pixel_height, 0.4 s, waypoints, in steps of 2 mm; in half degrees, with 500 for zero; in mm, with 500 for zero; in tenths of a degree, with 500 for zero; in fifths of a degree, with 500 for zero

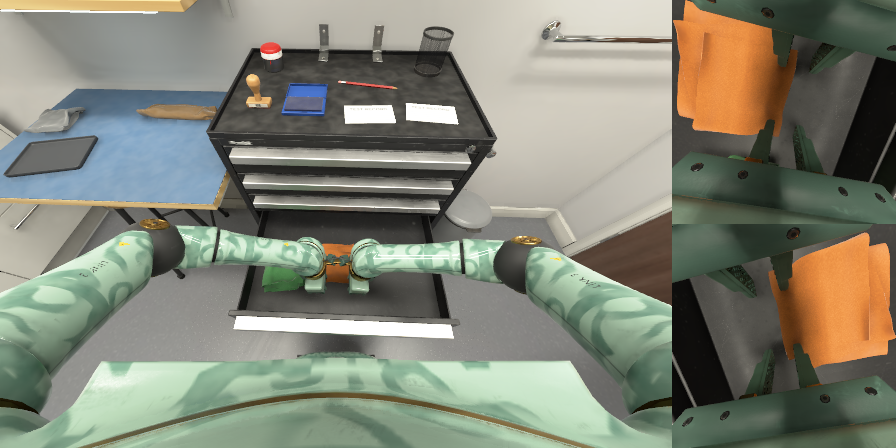R 49 704 219, -14 99 2, 3 -1 100, 27. L -41 703 221, 14 99 1, -4 2 -100, 27. Base. Head 0 58. Camera 1303, 0 85 53, 100 0 0

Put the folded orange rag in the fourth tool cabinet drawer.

R351278314504500500505 L322278314502500500505 B500500500
